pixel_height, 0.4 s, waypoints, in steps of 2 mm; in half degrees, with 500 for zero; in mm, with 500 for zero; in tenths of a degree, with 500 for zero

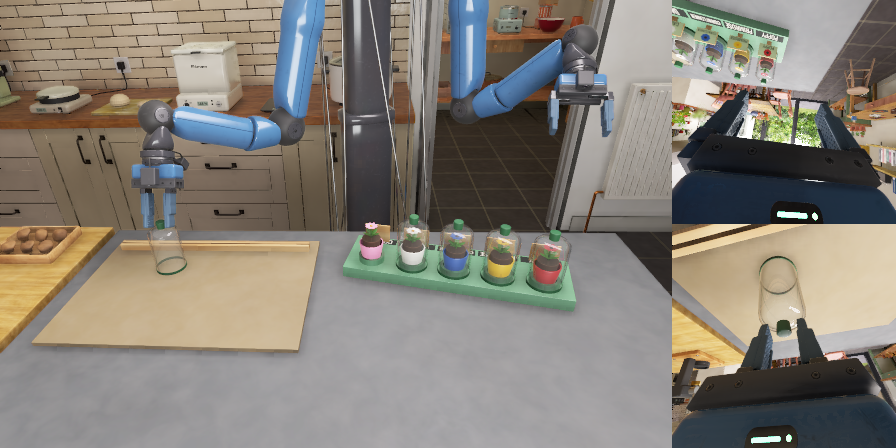R -401 468 851, -3 89 -45, 100 0 -7, 36. L 513 326 947, -18 67 -72, 97 0 -24, 94. Base. Camera 1487, -2 50 87, 100 4 0

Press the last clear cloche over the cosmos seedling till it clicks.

R158222509500499501470 L579127581 B500500500
